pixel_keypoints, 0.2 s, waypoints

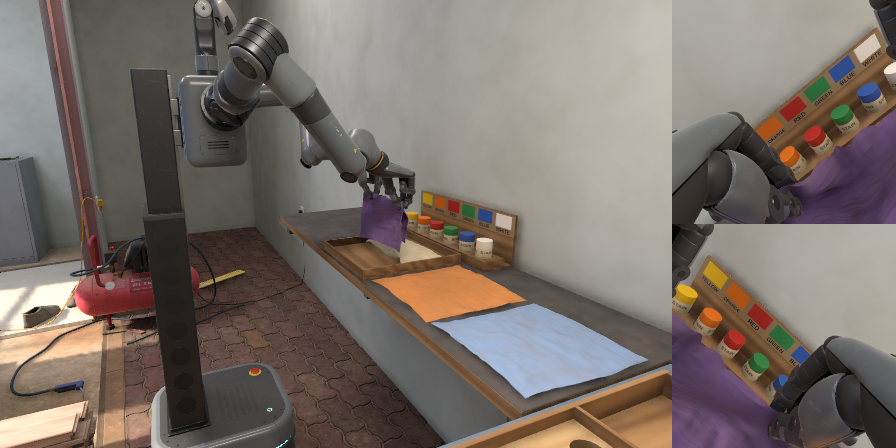R 182 -58 1158, 24 91 33, 83 -37 41, 0, tips 17 40 124, 24 53 124, 6 50 126, -14 43 56. L 119 -95 1315, 26 91 32, -91 34 -24, 0, tips 16 -37 124, 24 -53 126, 6 -51 125, -14 -43 56. Base. Camera 1218, -1 -97 -25

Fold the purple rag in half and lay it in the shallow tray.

R566399506571461507577458507t503522491i499490496m500489494r500499500 L535393506543449506548445506t503477491i499514495m500509495r500501500 B500500500
